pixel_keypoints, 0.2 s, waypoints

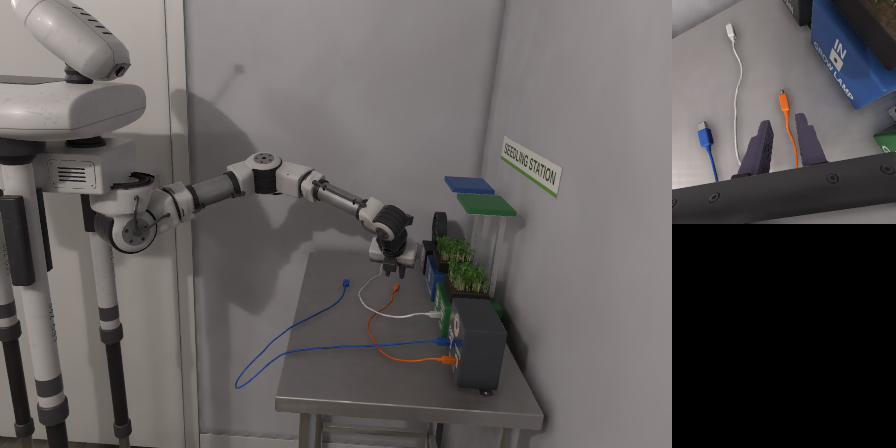R 156 128 1352, 14 58 80, 95 15 -27, 27. Camera 612, 5 -95 -32

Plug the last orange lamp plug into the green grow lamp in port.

R556539512550574511566578511
